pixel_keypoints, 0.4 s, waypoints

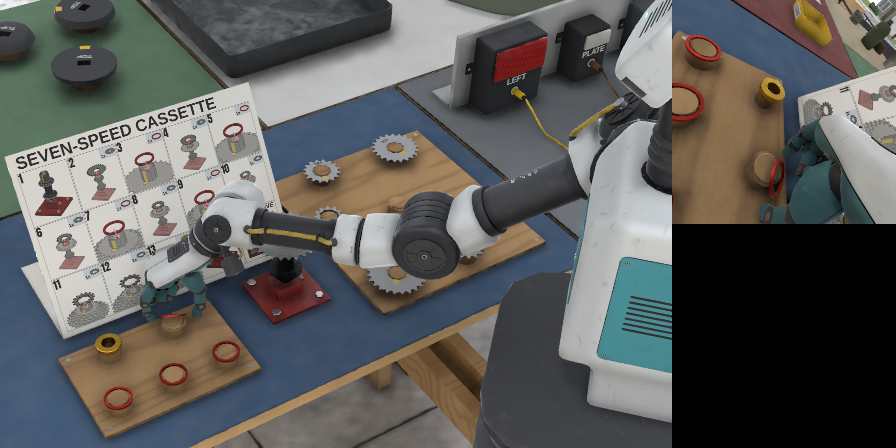R -259 141 1785, -6 76 64, -98 8 -18, 38, tips 15 11 124, 15 83 125, 6 44 74, -10 40 66, -22 39 59. Base. Camera 1296, 3 -76 -65

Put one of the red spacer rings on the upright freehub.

R335549500354630500321635500t500500500i500500500m500500500r500500500l500500500 B500500500
